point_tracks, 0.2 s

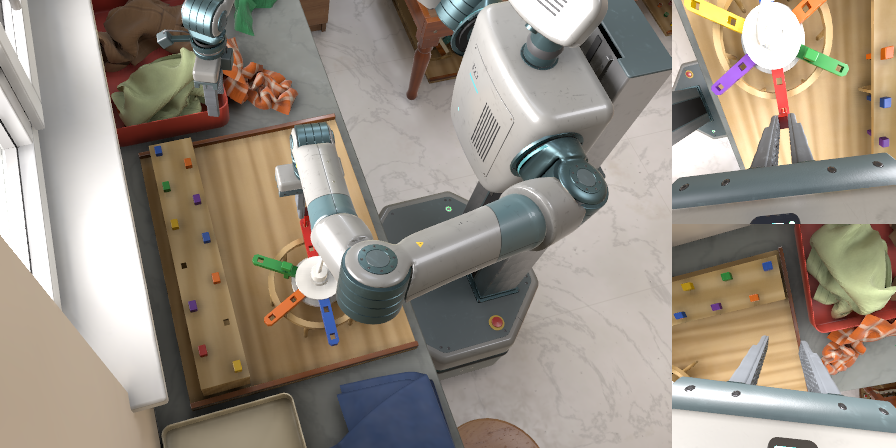R -265 -274 1521, -7 46 89, 7 -88 46, 52. L -63 -29 1479, -8 45 89, -97 17 -17, 15. Base. Camera 1465, 7 -46 -89
0: (210.2, 62.8, 1.415)
1: (212.3, 112.0, 1.505)
2: (217.3, 86.1, 1.538)
10: (308.1, 181.1, 1.372)
11: (297.8, 210.9, 1.476)
12: (313.7, 208.2, 1.482)
base: (0.000, 0.000, 0.000)

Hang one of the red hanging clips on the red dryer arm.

0: (210.2, 62.9, 1.415)
1: (212.3, 112.1, 1.505)
2: (217.3, 86.1, 1.538)
10: (307.7, 186.9, 1.393)
11: (301.0, 215.3, 1.498)
12: (310.0, 213.8, 1.502)
